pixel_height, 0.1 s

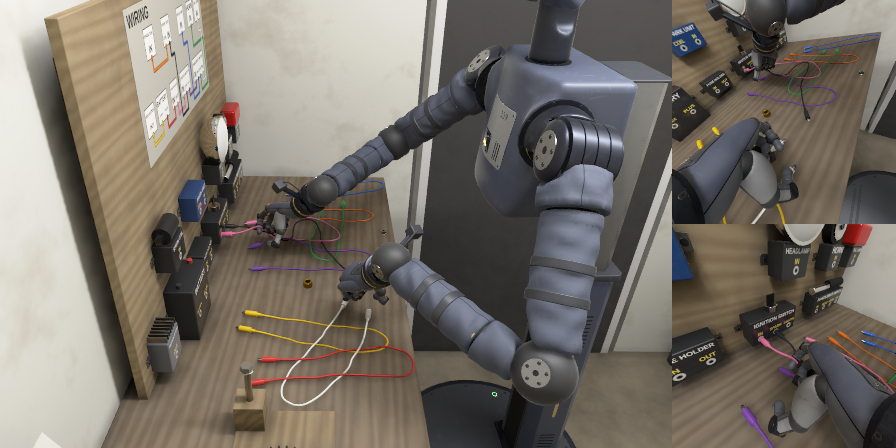R -175 730 1152, -44 86 -26, -50 0 87, 32, tips 15 15 109, 15 81 110, 6 44 75, -10 41 66, -21 39 60. L 79 733 935, 23 94 26, 76 -1 -65, 15, tips 17 -25 107, 17 -68 108, 6 -43 74, -10 -40 66, -21 -39 59. Base. Camera 781, 1 51 86, 100 -1 0

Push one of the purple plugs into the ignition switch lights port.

R262239050500500500503t500499500i499504501m500499499r500500500l500500500 L368295048t501500500i500499500m500500499l500500500
